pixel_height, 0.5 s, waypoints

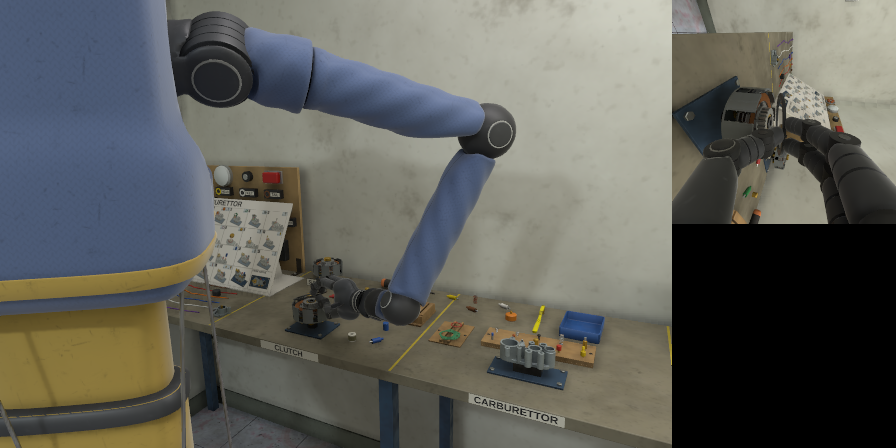R -69 510 1326, -59 18 79, -11 -98 14, 0, tips 0 -11 176, 15 10 178, -15 9 178. Base. Camera 632, -1 22 97, 100 4 0

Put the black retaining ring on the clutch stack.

R319297112500500500500t500521490i500482492m500482492 B500500500
